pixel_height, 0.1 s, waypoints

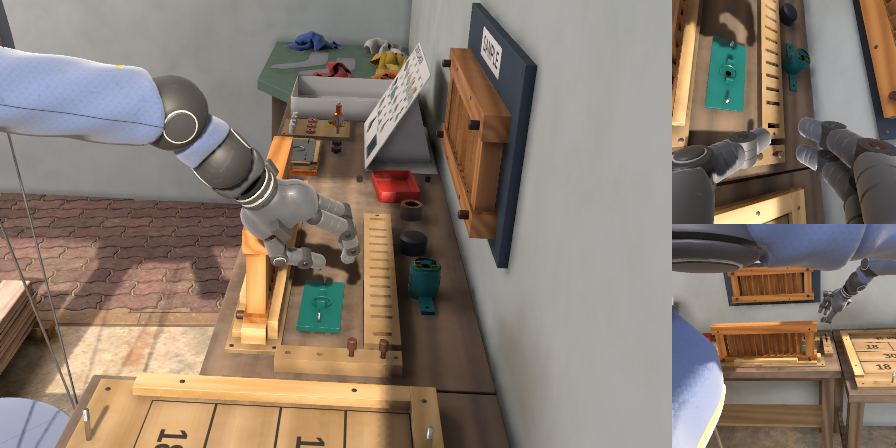R 11 524 1061, 55 71 45, 82 -55 -13, 27, tips 0 -25 176, 15 24 178, -15 24 178. Base. Camera 698, 2 41 91, 100 -4 0

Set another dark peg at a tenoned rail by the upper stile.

R339310085536534493501t500500500i500499499m500500500 B500500500
